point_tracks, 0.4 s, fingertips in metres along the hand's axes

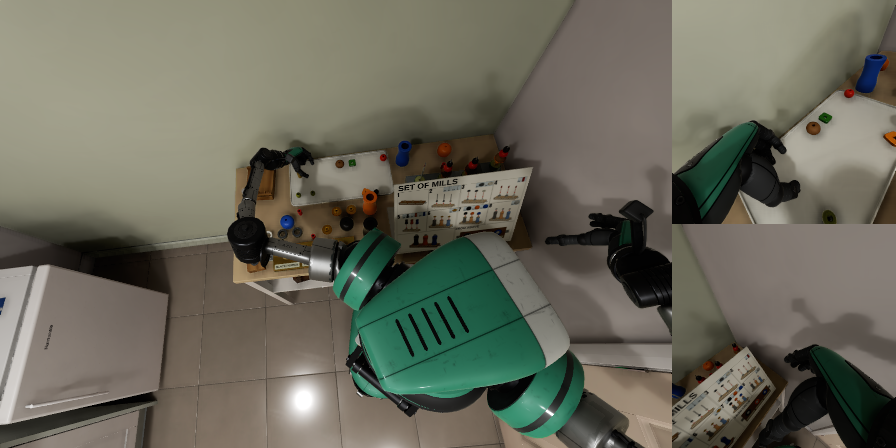R 488 12 628, -25 -10 96, 91 -37 19, 96, tips 15 -12 123, 21 106 124, 4 106 125, -13 107 122, -28 104 102. L -104 -212 1174, 49 46 74, -32 88 -34, 28, tips 15 -17 125, 15 -76 126, 7 -44 74, -10 -40 66, -21 -39 60. Base. Camera 1070, -9 -36 -93
0: (645.4, 237.3, 0.512)
1: (551.8, 239.7, 0.617)
2: (594.9, 218.4, 0.639)
3 thumb: (0.015, -0.012, 0.123)
4 index: (0.021, 0.106, 0.124)
5 middle: (0.004, 0.106, 0.125)
6 ring: (-0.013, 0.107, 0.122)
7 little: (-0.028, 0.104, 0.102)
10: (289.0, 147.4, 1.085)
11: (305.5, 172.8, 1.166)
12: (310.0, 162.4, 1.183)
13 thumb: (0.015, -0.017, 0.125)
14 index: (0.015, -0.076, 0.126)
15 middle: (0.007, -0.044, 0.074)
16 ring: (-0.010, -0.040, 0.066)
17 little: (-0.021, -0.039, 0.060)
base: (0.000, 0.000, 0.000)

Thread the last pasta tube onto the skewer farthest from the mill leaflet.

0: (645.4, 237.3, 0.512)
1: (551.9, 239.7, 0.617)
2: (594.9, 218.4, 0.639)
10: (276.7, 151.0, 1.108)
11: (295.1, 174.7, 1.189)
12: (298.9, 164.3, 1.205)
14 index: (0.015, -0.077, 0.126)
16 ring: (-0.010, -0.040, 0.065)
17 little: (-0.021, -0.039, 0.059)
